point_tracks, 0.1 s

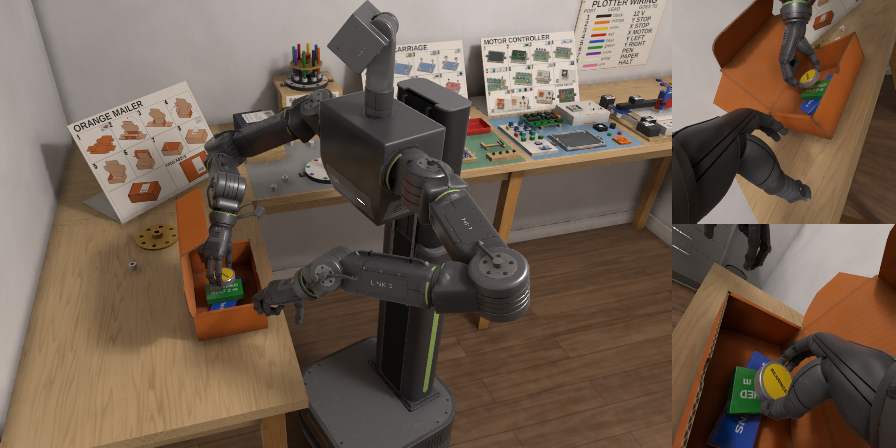R -264 118 1295, -2 85 52, -25 50 -83, 46, tips 13 8 105, 20 66 105, 5 65 105, -9 36 47, -18 35 42. L -116 185 1149, -14 79 60, 95 28 -15, 68, tips 13 1 105, 20 -80 105, 5 -79 105, -9 -33 56, -18 -33 50. Base. Camera 1769, 1 -82 -57
0: (216.8, 229.8, 1.233)
1: (227.2, 265.7, 1.322)
2: (215.3, 281.8, 1.268)
3: (0.013, 0.008, 0.105)
4: (0.020, 0.066, 0.105)
5: (0.005, 0.065, 0.105)
6: (-0.009, 0.036, 0.047)
7: (-0.018, 0.035, 0.042)
10: (283.9, 269.9, 1.076)
11: (299.0, 319.3, 1.142)
12: (259.2, 306.2, 1.155)
13: (0.013, 0.001, 0.105)
14: (0.020, -0.080, 0.105)
15: (0.005, -0.079, 0.105)
16: (-0.009, -0.033, 0.056)
17: (-0.018, -0.033, 0.050)
base: (0.000, 0.000, 0.000)

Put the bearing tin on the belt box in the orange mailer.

0: (218.4, 239.1, 1.247)
1: (227.3, 275.7, 1.331)
2: (218.2, 288.5, 1.288)
3: (0.014, 0.023, 0.104)
4: (0.020, 0.060, 0.105)
5: (0.005, 0.058, 0.104)
10: (283.8, 269.9, 1.076)
11: (299.1, 319.4, 1.142)
12: (259.0, 306.2, 1.155)
14: (0.020, -0.079, 0.105)
17: (-0.017, -0.032, 0.050)
